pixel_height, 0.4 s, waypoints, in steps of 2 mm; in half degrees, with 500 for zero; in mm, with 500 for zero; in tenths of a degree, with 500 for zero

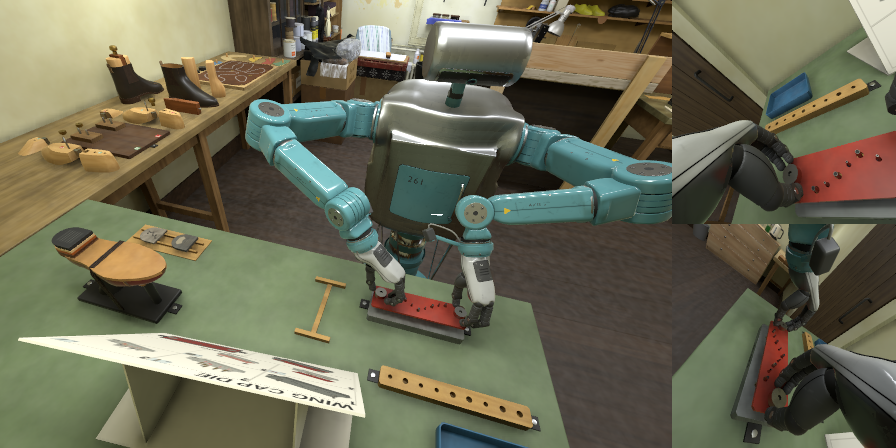R 134 561 408, 0 100 0, 80 0 -60, 29, tips 16 25 124, 24 69 126, 6 69 126. L 307 561 363, -1 100 0, -23 0 97, 28, tips 15 -25 124, 24 -68 125, 6 -69 125. Base. Camera 1478, 4 66 75, 100 -6 0

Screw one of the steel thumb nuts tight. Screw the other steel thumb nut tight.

R380290458500414500489t500505500i500494500m500493500 L461310458500416500491t500496500i500506500m500506500 B500499500
